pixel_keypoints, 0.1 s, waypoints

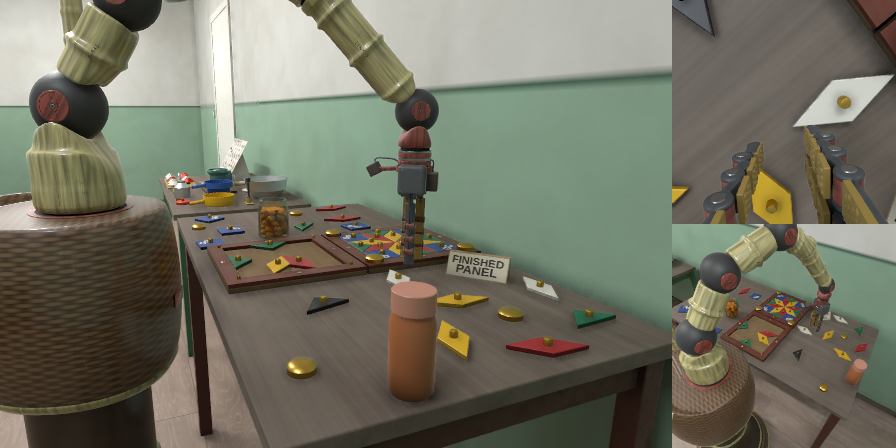R 150 56 971, -1 97 23, 26 -22 94, 37. Base. Camera 371, 0 -97 -23

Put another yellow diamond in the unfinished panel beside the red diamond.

R612467468609563467610550469
